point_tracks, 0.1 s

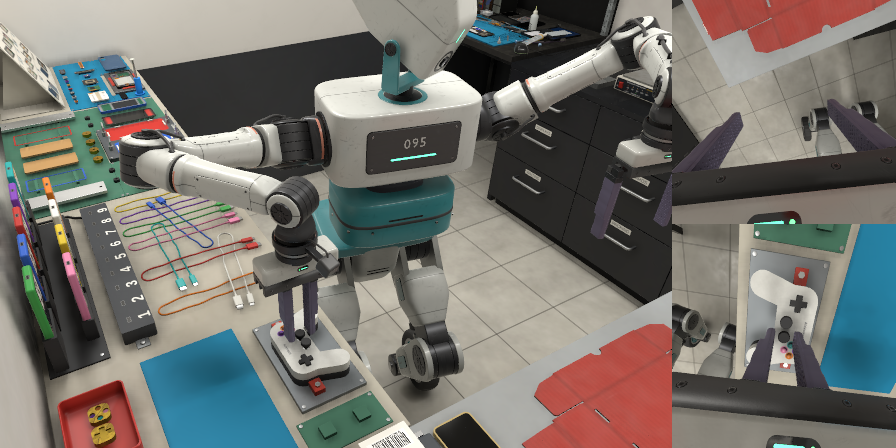R -63 181 966, 0 82 57, -87 28 -40, 27. L 539 0 1029, 0 82 57, -96 16 -23, 128. Base. Camera 766, 0 -82 -57
0: (295.8, 274.6, 0.898)
1: (310.7, 323.2, 0.976)
2: (286.1, 333.0, 0.957)
10: (651.0, 165.5, 0.960)
11: (595.4, 229.8, 1.011)
12: (663.1, 216.6, 1.046)
base: (0.000, 0.000, 0.000)

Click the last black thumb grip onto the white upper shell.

0: (295.8, 272.3, 0.894)
1: (310.7, 321.1, 0.973)
2: (286.0, 330.9, 0.954)
10: (651.0, 165.6, 0.960)
11: (595.4, 229.9, 1.012)
12: (663.0, 216.7, 1.046)
